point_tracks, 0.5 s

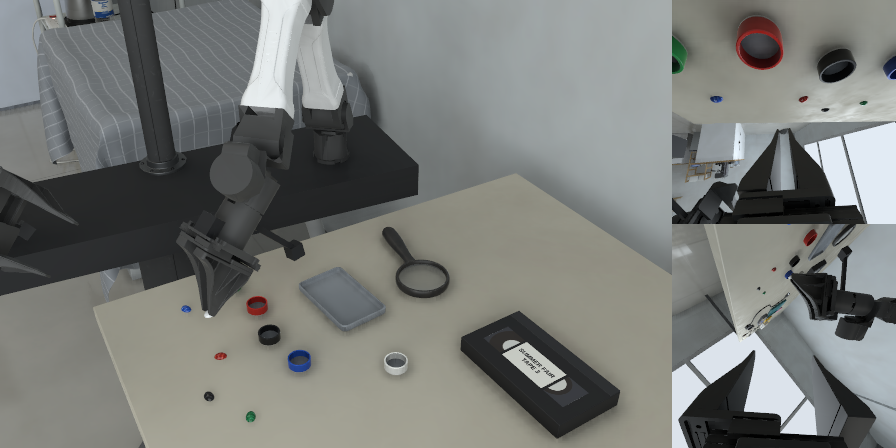R -375 30 1006, 87 39 -31, 44 -89 11, 75. L -174 115 1055, -49 87 -6, 70 36 -61, 12. Camera 727, -4 -84 -55
0: (-9.7, 211.5, 1.044)
1: (37.9, 277.5, 1.001)
2: (71.8, 214.1, 1.011)
10: (253.8, 231.0, 1.062)
11: (218.0, 310.0, 1.045)
12: (204.3, 300.3, 1.064)

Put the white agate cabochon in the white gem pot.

0: (-9.7, 211.5, 1.044)
1: (38.0, 277.5, 1.001)
2: (71.9, 214.0, 1.011)
10: (326.0, 239.0, 1.043)
11: (295.0, 321.2, 1.020)
12: (278.4, 312.4, 1.038)
